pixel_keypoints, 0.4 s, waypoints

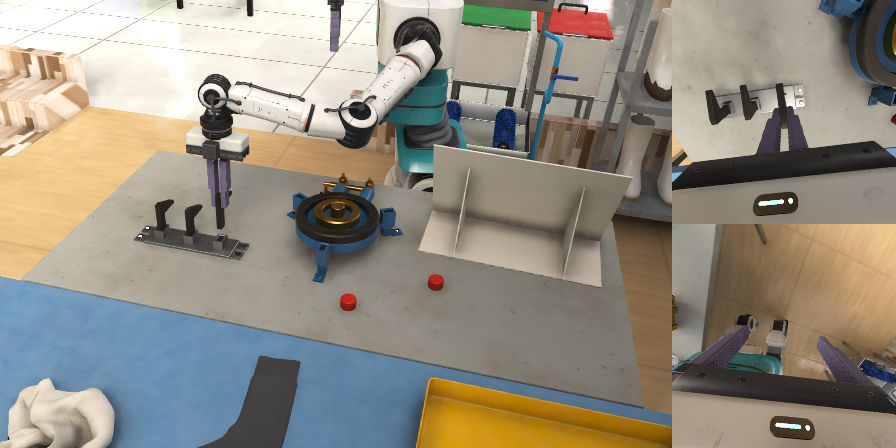R -2 -553 1972, -3 83 55, 4 -55 83, 128. L -263 -53 1498, -5 86 51, 97 17 -19, 11. Base. Camera 1722, 3 -83 -55

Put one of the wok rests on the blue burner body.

R500163500 L408382476413456478405454477 B500500500
